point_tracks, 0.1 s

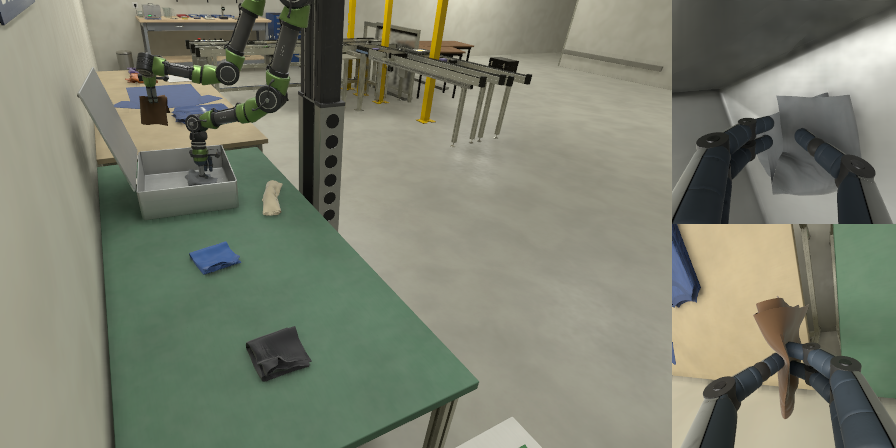R -877 -599 1994, -16 64 75, 31 76 -57, 0, tips 0 -8 142, 12 9 145, -12 10 145. L -569 -229 1831, -2 54 84, -6 84 -54, 23, tips 0 20 146, 12 -19 147, -12 -19 147. Base. Camera 817, 4 -86 -51
0: (148.0, 75.7, 1.904)
1: (152.3, 97.1, 2.000)
2: (152.5, 99.5, 1.988)
3: (0.000, -0.008, 0.142)
4: (0.012, 0.009, 0.145)
5: (-0.012, 0.010, 0.145)
10: (199.1, 152.7, 1.730)
11: (204.9, 175.0, 1.820)
12: (207.1, 167.5, 1.842)
13: (0.000, 0.020, 0.146)
14: (0.012, -0.019, 0.147)
15: (-0.012, -0.019, 0.147)
base: (0.000, 0.000, 0.000)

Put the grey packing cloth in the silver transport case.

0: (148.0, 75.6, 1.904)
1: (152.3, 97.1, 2.000)
2: (152.5, 99.5, 1.988)
3: (0.000, 0.005, 0.136)
4: (0.012, -0.003, 0.140)
5: (-0.012, -0.002, 0.140)
10: (199.4, 155.5, 1.737)
11: (205.2, 177.5, 1.827)
12: (207.3, 170.1, 1.849)
15: (-0.012, -0.020, 0.146)
